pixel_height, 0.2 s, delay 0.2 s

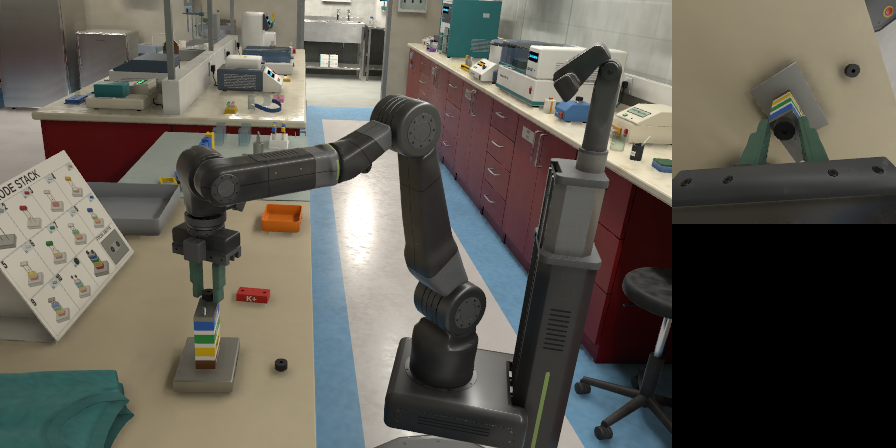R -204 518 956, 0 100 0, 92 0 -40, 32. Base. Camera 664, 2 37 93, 100 -4 0

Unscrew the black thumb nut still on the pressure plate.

R207291146500535500500 B500500500
